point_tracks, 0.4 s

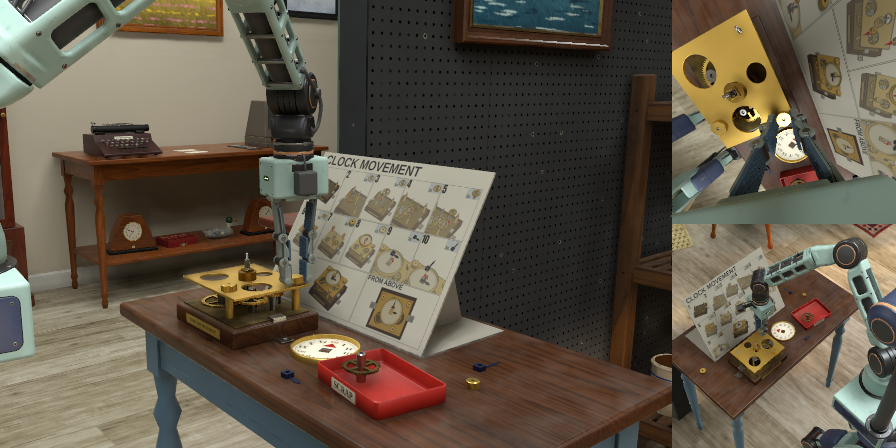R -65 74 1156, 1 98 20, 87 -10 48, 23. Base. Camera 395, 1 -98 -19
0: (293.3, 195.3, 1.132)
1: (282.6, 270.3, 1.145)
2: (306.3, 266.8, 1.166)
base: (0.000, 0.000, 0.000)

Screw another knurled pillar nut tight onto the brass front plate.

0: (293.8, 195.8, 1.134)
1: (283.7, 267.9, 1.164)
2: (305.4, 270.2, 1.150)
